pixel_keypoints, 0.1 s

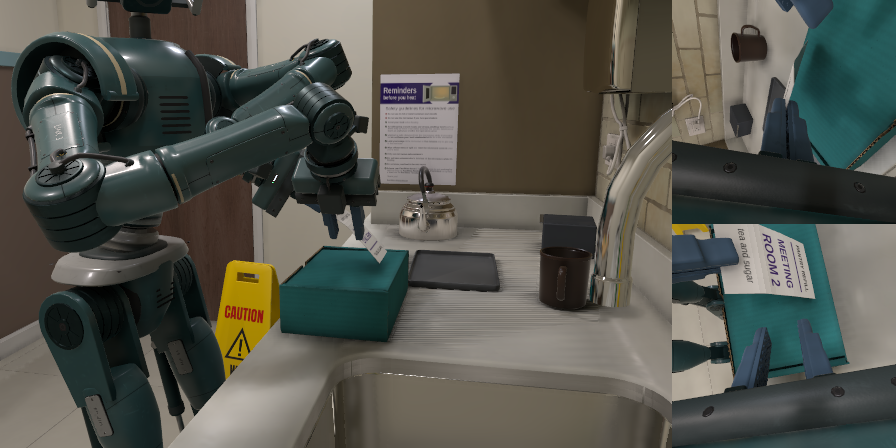R 15 8 869, 15 69 71, 97 4 -24, 28. L -3 -23 954, 85 52 11, -53 80 30, 0. Base. Camera 336, 0 -98 -20

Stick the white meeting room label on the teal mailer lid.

R499416502 L435422501494489501501471500 B500500500
